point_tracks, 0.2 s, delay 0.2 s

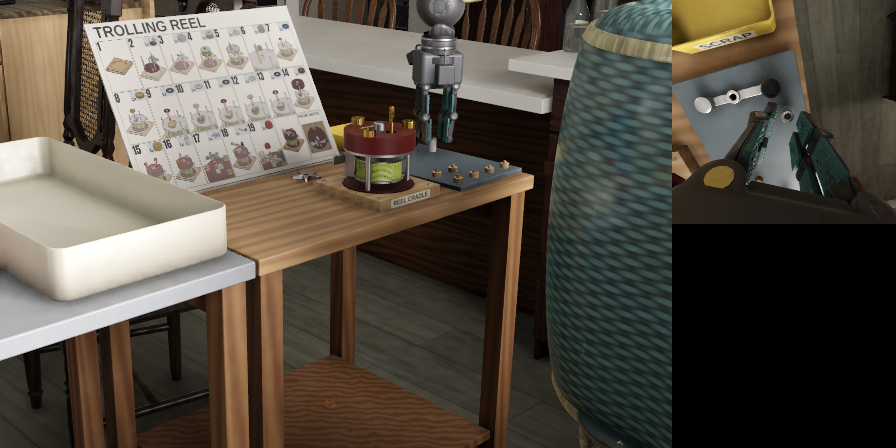R 182 -173 1804, -1 94 33, 97 -7 23, 28. Camera 473, 1 -95 -33
0: (436.7, 64.9, 1.764)
1: (421.3, 130.2, 1.798)
2: (445.8, 129.1, 1.809)

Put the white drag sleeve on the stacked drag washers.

0: (436.4, 72.0, 1.768)
1: (421.0, 137.0, 1.803)
2: (445.5, 135.8, 1.814)
